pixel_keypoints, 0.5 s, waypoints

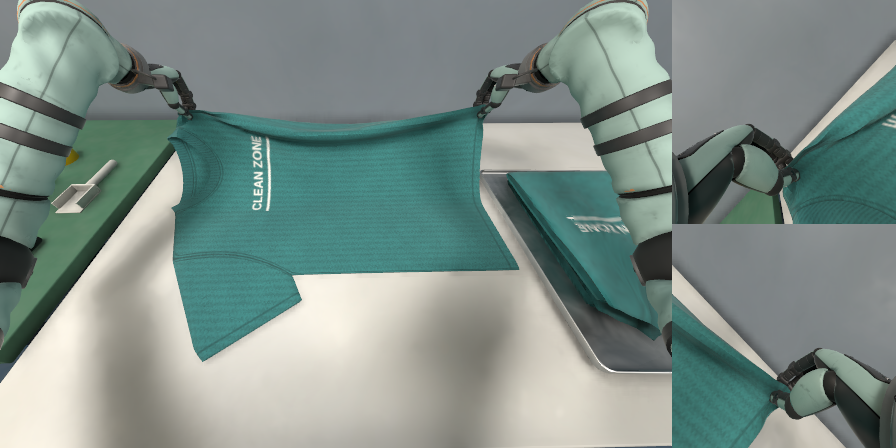R 308 -238 483, 0 43 90, 0 -90 43, 0, tips 15 36 103, 19 47 105, 3 45 103. L -310 -234 478, -1 43 90, 0 90 -43, 1, tips 15 -33 104, 19 -47 106, 5 -46 105. Base. Head 0 30. Camera 377, 0 -63 -77

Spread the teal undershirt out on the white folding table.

R719156332662281388659269384t502525486i497479490m501492497 L275155331334280390336272382t502472485i497521490m499511494
